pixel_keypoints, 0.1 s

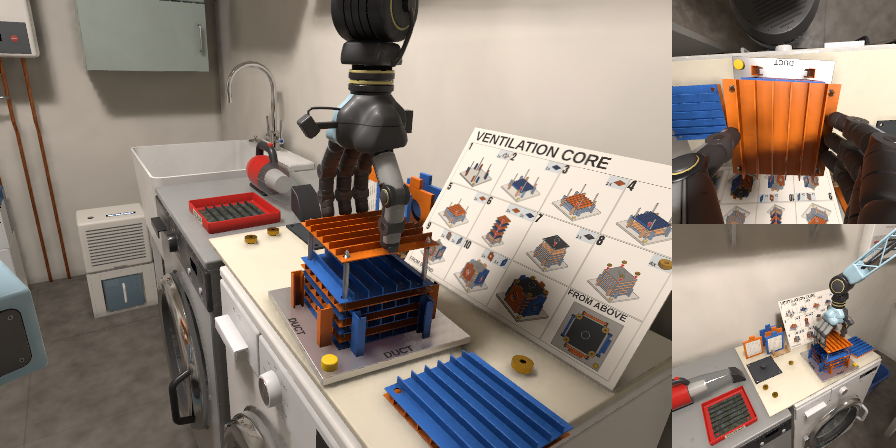R 42 -9 641, -2 93 36, -41 -34 85, 114, tips 0 -71 176, 30 66 178, 0 66 178, -30 66 178. Base. Camera 402, 3 -93 -36

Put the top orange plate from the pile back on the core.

R532378507548522517510481497t500518501i500489500m500490500r500490500 B500500500
